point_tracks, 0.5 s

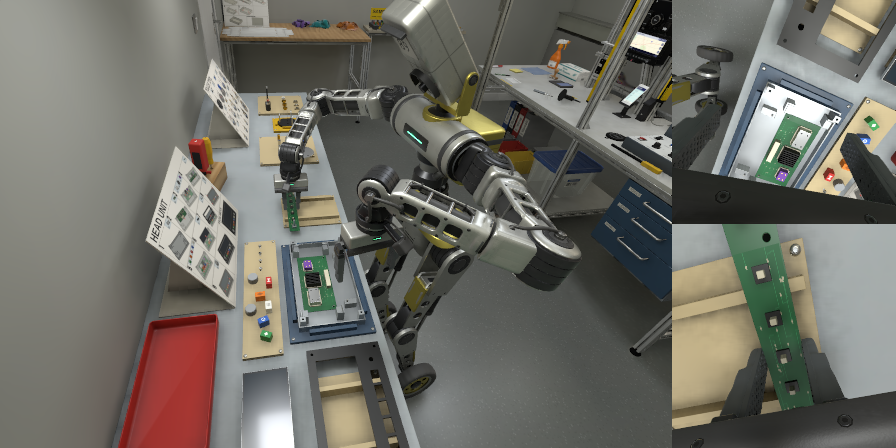R -157 -65 1255, -5 76 64, -98 7 -17, 33. L 63 94 752, -5 77 64, -93 20 -31, 110. Base. Camera 1645, 5 -76 -64
0: (289.6, 175.8, 1.178)
1: (298.1, 204.2, 1.259)
2: (283.0, 205.2, 1.250)
10: (371.4, 224.2, 0.675)
11: (336.2, 275.0, 0.732)
12: (391.7, 260.5, 0.773)
base: (0.000, 0.000, 0.000)

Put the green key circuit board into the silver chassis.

0: (291.3, 168.9, 1.143)
1: (298.5, 198.6, 1.224)
2: (285.9, 199.4, 1.217)
10: (371.3, 224.1, 0.675)
11: (336.1, 274.9, 0.732)
12: (391.6, 260.4, 0.772)
